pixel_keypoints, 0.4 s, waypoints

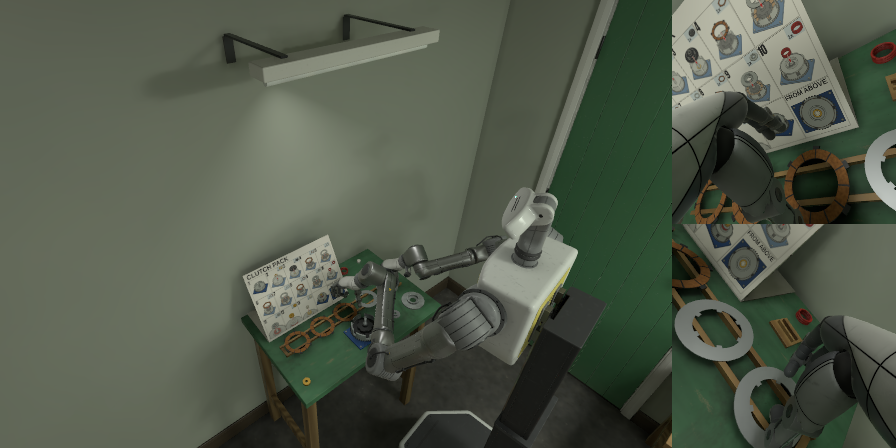R 234 267 1838, -1 78 62, -89 -29 36, 21, tips 15 25 123, 17 76 124, 7 47 80, -11 43 71. L 50 314 1696, -3 82 57, 86 31 -40, 104, tips 9 10 133, 26 -112 135, 7 -112 135, -11 -44 71. Camera 1377, -1 -80 -61

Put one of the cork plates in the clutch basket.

R552557500555588498545582501t500500500i499500500m500500499r500500500 L511589520523628520497612519t500499500i500500500m500500500r500500499
